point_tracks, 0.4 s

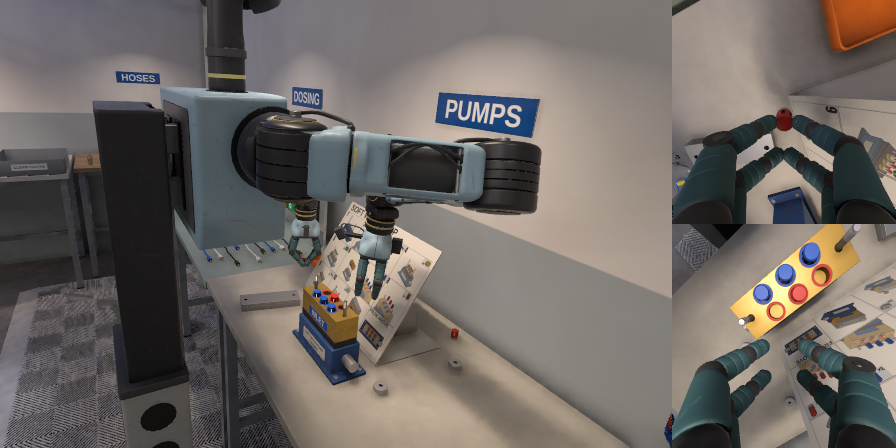R 69 137 903, -15 93 33, 13 -32 94, 28, tips 18 -22 131, 19 22 131, -19 22 131, -19 -22 131. L -95 109 1235, -6 94 32, 99 1 13, 13, tips 19 15 131, 19 -14 131, -19 -7 128, -19 7 128. Base. Camera 1410, 5 -94 -32
0: (376.6, 235.3, 0.863)
1: (365.7, 290.8, 0.881)
2: (367.1, 280.8, 0.925)
3: (0.018, -0.022, 0.131)
4: (0.019, 0.022, 0.131)
5: (-0.019, 0.022, 0.131)
6: (-0.019, -0.022, 0.131)
10: (304.7, 221.4, 1.196)
11: (308.8, 259.3, 1.237)
12: (297.9, 259.2, 1.233)
13: (0.019, 0.015, 0.131)
14: (0.019, -0.014, 0.131)
15: (-0.019, -0.007, 0.128)
16: (-0.019, 0.007, 0.128)
base: (0.000, 0.000, 0.000)

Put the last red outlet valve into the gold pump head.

0: (413.0, 245.7, 0.829)
1: (391.4, 298.9, 0.858)
2: (398.7, 289.6, 0.898)
10: (317.5, 219.2, 1.129)
11: (318.9, 258.8, 1.172)
12: (312.4, 259.8, 1.163)
13: (0.019, 0.009, 0.129)
14: (0.016, -0.004, 0.127)
15: (-0.019, -0.006, 0.127)
16: (-0.019, 0.006, 0.128)
